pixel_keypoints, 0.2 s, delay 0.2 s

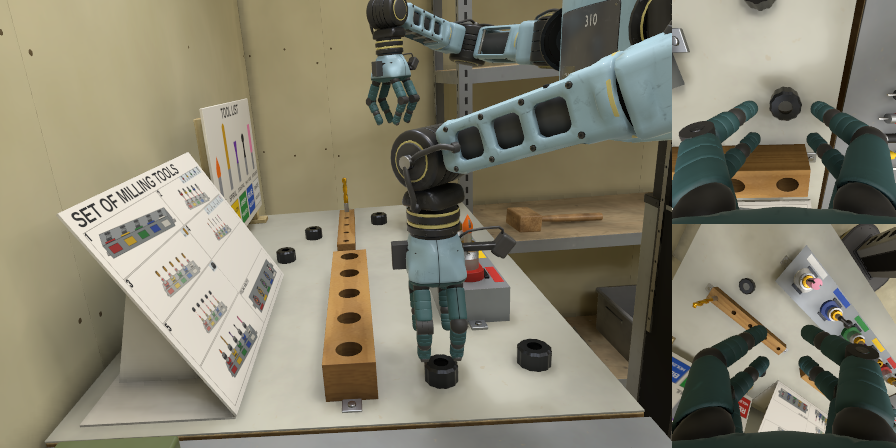R 128 -239 1081, 9 95 29, 68 15 -72, 32, tips 18 -24 131, 19 24 131, -19 24 131, -19 -24 131. L 123 136 591, 9 95 29, -6 30 -95, 50, tips 19 33 131, 19 -33 131, -19 -33 131, -19 33 131. Base. Camera 376, -9 -95 -29

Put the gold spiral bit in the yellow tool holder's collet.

R507275571502352570519353568t500500500i500500500m500500500r500500500 L598539499606701495596653502t500500500i500500500m500500500r500500500 B500500500
